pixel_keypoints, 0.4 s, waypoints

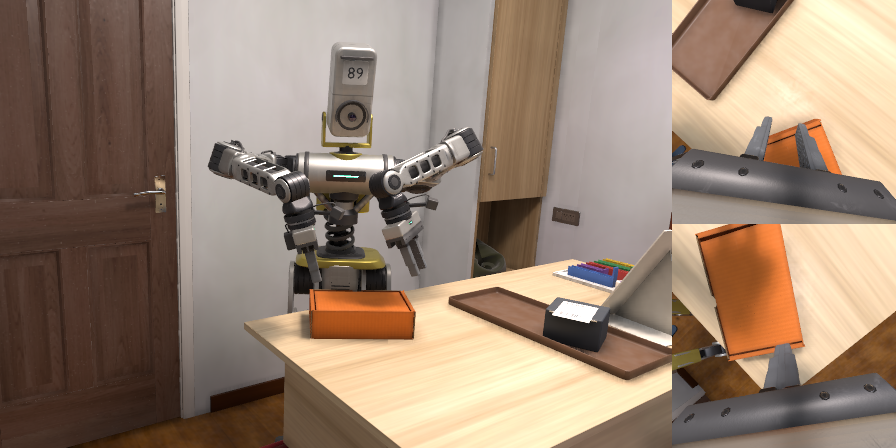R -45 118 1255, 24 95 21, 8 20 -98, 0. L 190 101 1300, 37 92 14, -49 32 -81, 34. Base. Camera 507, 4 -98 -20

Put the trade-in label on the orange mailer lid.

R466500501478574501478579501 L593508478618580481630558469
